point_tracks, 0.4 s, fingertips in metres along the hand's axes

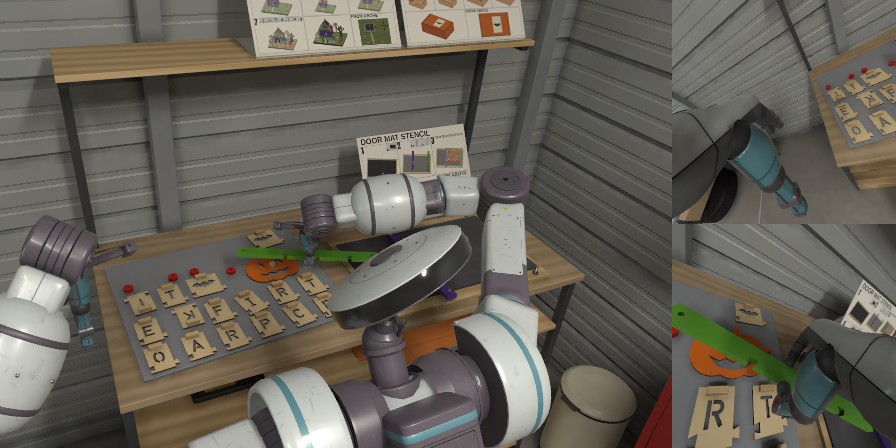R -75 90 1619, -6 81 58, 0 -58 81, 13, tips 24 35 133, 27 81 135, 9 56 78. L -470 169 1041, -6 85 52, 65 43 -62, 119, tips 21 14 152, 30 -130 154, 6 -130 154. Base. Camera 1021, 6 -85 -53
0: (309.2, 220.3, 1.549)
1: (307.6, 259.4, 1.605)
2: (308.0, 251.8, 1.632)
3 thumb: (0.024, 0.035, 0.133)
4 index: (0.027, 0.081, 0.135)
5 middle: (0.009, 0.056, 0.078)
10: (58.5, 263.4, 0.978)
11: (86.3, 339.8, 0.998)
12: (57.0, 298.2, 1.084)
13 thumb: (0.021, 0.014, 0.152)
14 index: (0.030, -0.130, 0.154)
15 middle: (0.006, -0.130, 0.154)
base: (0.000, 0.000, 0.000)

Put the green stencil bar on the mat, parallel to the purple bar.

0: (346.0, 219.3, 1.565)
1: (343.3, 256.7, 1.626)
2: (344.5, 252.4, 1.642)
3 thumb: (0.027, 0.051, 0.126)
4 index: (0.029, 0.065, 0.129)
10: (58.7, 263.3, 0.978)
11: (86.4, 339.8, 0.998)
12: (57.1, 298.2, 1.084)
